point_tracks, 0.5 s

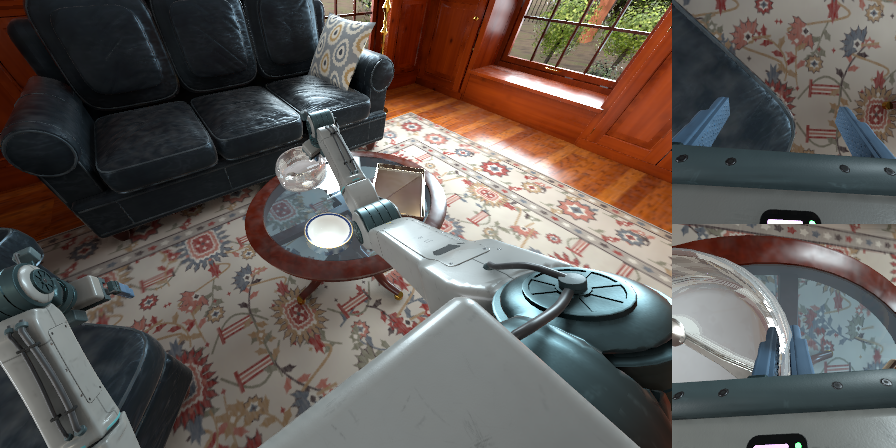R -66 -250 953, -11 19 97, 75 -63 21, 9. L -514 179 555, -23 38 90, 83 -40 38, 110. Camera 1047, 0 -69 -72
0: (318.7, 138.7, 0.836)
1: (314.0, 157.7, 0.950)
2: (320.1, 153.1, 0.956)
10: (54.3, 300.0, 0.448)
11: (130.1, 291.1, 0.580)
12: (58.1, 322.8, 0.530)

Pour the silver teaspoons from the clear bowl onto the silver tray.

0: (356.6, 129.5, 0.833)
1: (352.1, 144.4, 0.952)
2: (355.6, 140.4, 0.953)
10: (54.2, 300.0, 0.447)
11: (130.1, 291.1, 0.580)
12: (58.0, 322.8, 0.530)
